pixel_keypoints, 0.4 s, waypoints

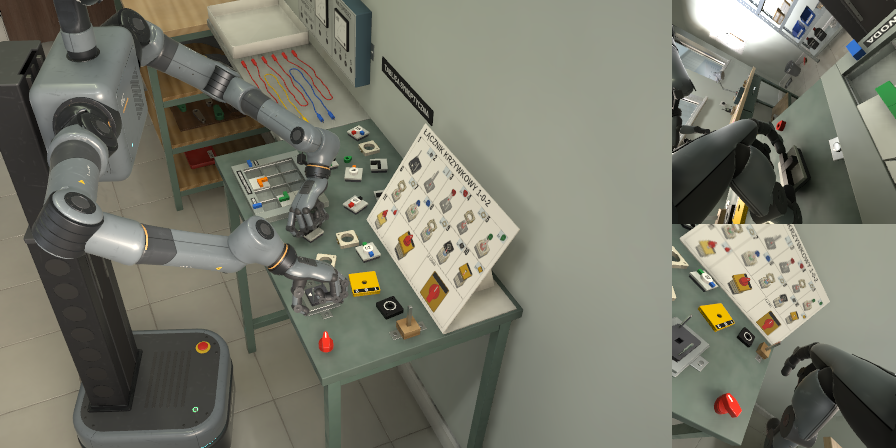R -25 170 1522, 18 90 40, 96 -25 12, 39, tips 17 8 116, 27 84 117, 6 44 75, -13 40 67. L -59 19 1873, 27 87 40, 63 -48 62, 27, tips 17 -17 108, 27 -76 109, 6 -44 75, -13 -40 66. Camera 1292, -1 -74 -67

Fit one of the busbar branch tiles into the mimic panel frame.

R476545500474626500500616500t500500500i500500500m500500499r500500500 L462446500480506498472514503t500493499i500507498m500500495r500500495
